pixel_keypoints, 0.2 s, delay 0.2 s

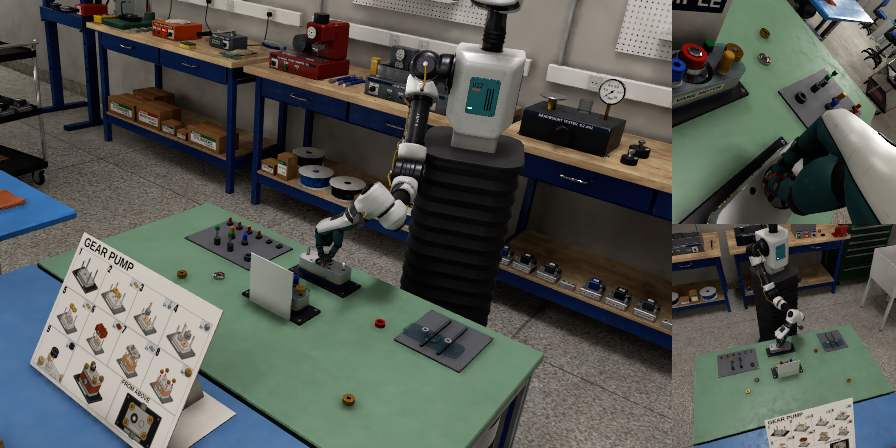R -29 88 1742, -15 89 43, -96 -24 16, 0, tips 16 39 124, 17 53 126, 7 45 63, -10 43 56, -22 42 51. Base. Camera 905, 9 -90 -43

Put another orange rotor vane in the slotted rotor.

R495494503492553503485551503t502509497i500492497m500499500r500500500l500500500 B500500500
